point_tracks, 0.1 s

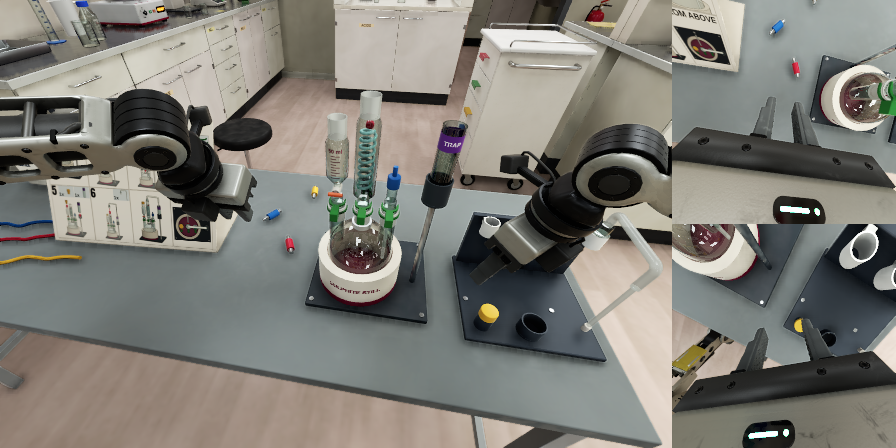R 235 65 446, -14 57 81, 85 -34 39, 48. L -162 -19 487, 8 34 94, 98 11 -13, 24. Base. Head 8 42. Camera 515, 0 -74 -67
0: (549.2, 220.0, 0.349)
1: (476.5, 275.9, 0.433)
2: (506.0, 257.8, 0.459)
10: (198.4, 175.3, 0.375)
11: (248.6, 212.9, 0.484)
12: (223.4, 210.0, 0.490)
base: (0.000, 0.000, 0.000)
head: (0.140, 0.734)

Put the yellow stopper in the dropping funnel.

0: (551.7, 241.3, 0.374)
1: (483.9, 294.0, 0.453)
2: (506.2, 271.6, 0.485)
head: (0.138, 0.733)
